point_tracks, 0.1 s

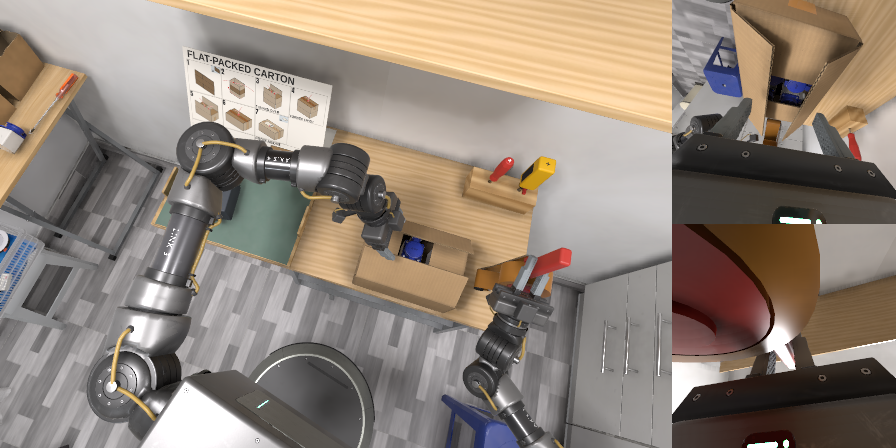R 415 82 762, 28 -92 -28, -95 -31 5, 22. L 137 31 867, 43 43 80, 31 -90 32, 86. Base. Camera 1046, 1 -33 -94
0: (513.9, 313.1, 0.796)
1: (548.3, 266.3, 0.761)
2: (528.3, 260.0, 0.763)
10: (376.5, 212.9, 0.772)
11: (399.6, 216.0, 0.884)
12: (388.0, 257.2, 0.851)
base: (0.000, 0.000, 0.000)

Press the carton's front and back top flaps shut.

0: (513.7, 313.0, 0.795)
1: (542.9, 264.5, 0.761)
2: (533.3, 261.5, 0.762)
10: (374.7, 219.3, 0.806)
11: (397.2, 221.5, 0.918)
12: (385.9, 261.4, 0.884)
